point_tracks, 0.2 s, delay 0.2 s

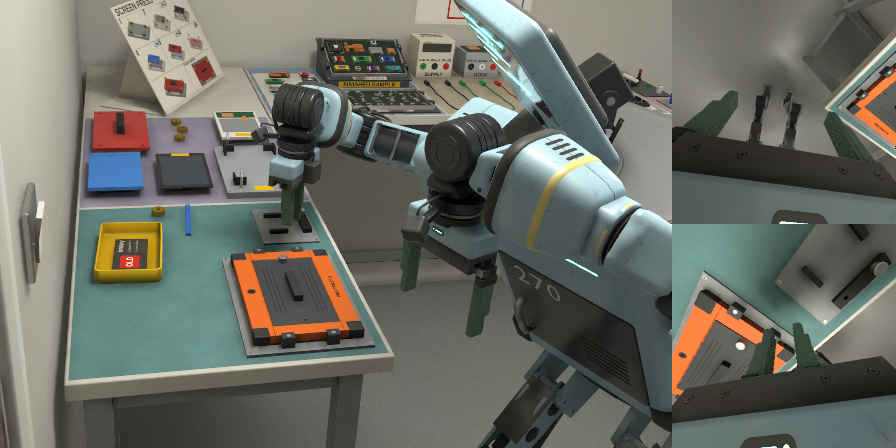R -82 -16 1466, -9 90 44, 39 -37 84, 23. L 131 98 1006, -8 89 44, -60 -40 70, 110. Base. Camera 713, 8 -89 -44
0: (294.6, 153.1, 1.414)
1: (285.1, 218.8, 1.448)
2: (295.5, 210.3, 1.485)
10: (453.2, 215.5, 0.953)
11: (405.4, 278.4, 1.052)
12: (476.7, 326.7, 0.961)
base: (0.000, 0.000, 0.000)

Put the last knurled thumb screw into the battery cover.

0: (298.7, 143.4, 1.458)
1: (293.1, 208.0, 1.492)
2: (295.5, 198.4, 1.530)
10: (453.3, 215.6, 0.953)
11: (405.5, 278.5, 1.052)
12: (476.8, 326.9, 0.961)
